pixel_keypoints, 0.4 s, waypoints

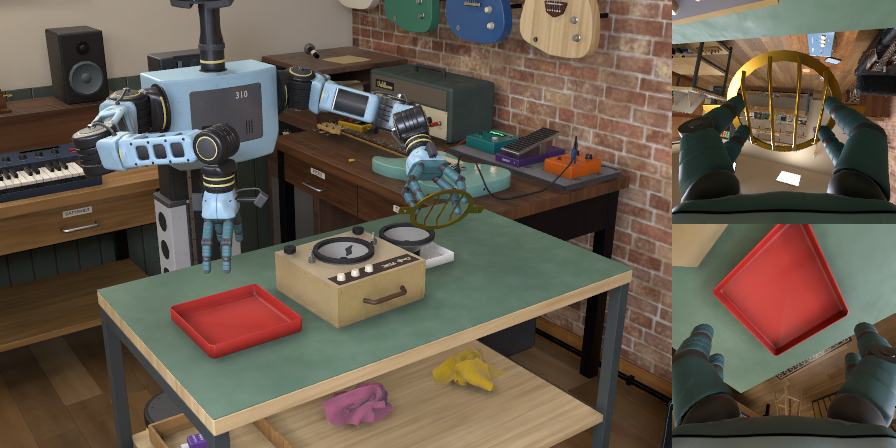R -218 58 1582, 1 93 36, -4 36 -93, 112, tips 18 -78 124, 19 78 124, -19 78 124, -19 -78 124. L 211 -43 1664, 21 81 -55, 94 -1 34, 79, tips 19 48 131, 19 -47 131, -19 -47 131, -19 48 131. Base. Camera 770, -1 -93 -36

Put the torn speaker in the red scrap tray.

R385455500393523500382563500i500500500m500500500r500500500 L587401501620467499584468502t500491500i500515500m500515500r500485500 B487564564
